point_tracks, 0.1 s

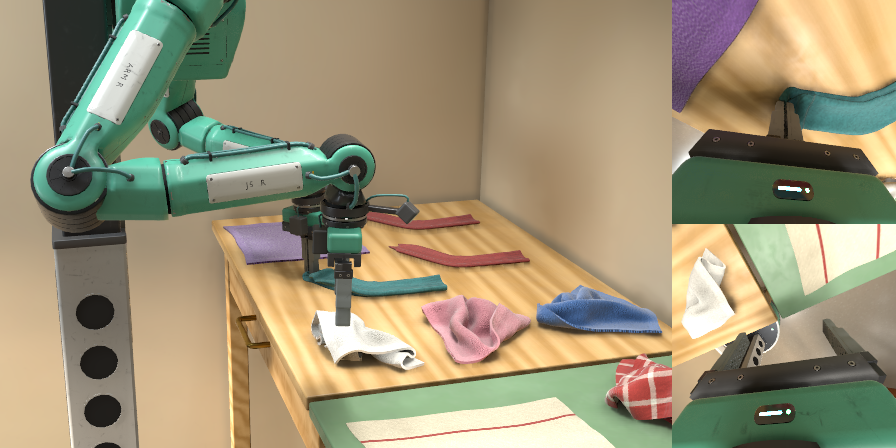R 9 113 1438, -2 95 30, 1 30 -95, 110. L -50 87 2014, 3 97 26, 77 14 -62, 2. Base. Camera 846, 0 -95 -30
0: (343.4, 222.1, 1.403)
1: (340.5, 284.7, 1.500)
2: (342.0, 317.9, 1.376)
10: (308.2, 208.7, 1.983)
11: (314.8, 266.5, 2.007)
12: (306.5, 264.7, 2.021)
base: (0.000, 0.000, 0.000)

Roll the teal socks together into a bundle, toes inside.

0: (343.6, 222.2, 1.402)
1: (340.7, 284.8, 1.500)
2: (342.2, 318.0, 1.376)
10: (311.3, 203.9, 1.974)
11: (315.7, 261.7, 2.003)
12: (307.0, 259.2, 2.017)
